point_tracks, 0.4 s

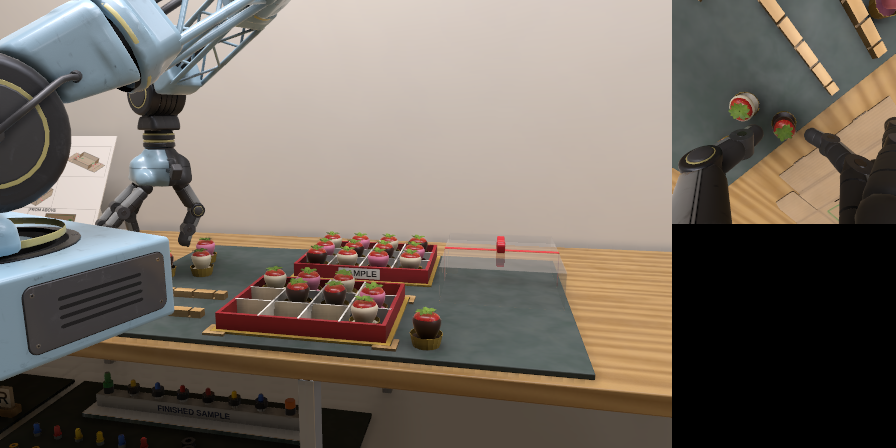R -339 27 1173, 0 98 18, -86 9 -50, 55, tips 0 -40 176, 30 125 156, 0 38 178, -30 124 157. Camera 353, -2 -98 -21
0: (159.9, 176.0, 1.152)
1: (181.9, 234.8, 1.192)
2: (143.4, 238.7, 1.154)
3: (0.000, -0.040, 0.176)
4: (0.030, 0.125, 0.156)
5: (0.000, 0.038, 0.178)
6: (-0.030, 0.124, 0.157)

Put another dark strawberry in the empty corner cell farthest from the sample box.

0: (158.4, 177.5, 1.155)
1: (180.1, 236.0, 1.197)
2: (141.7, 239.8, 1.159)
3: (0.000, -0.041, 0.176)
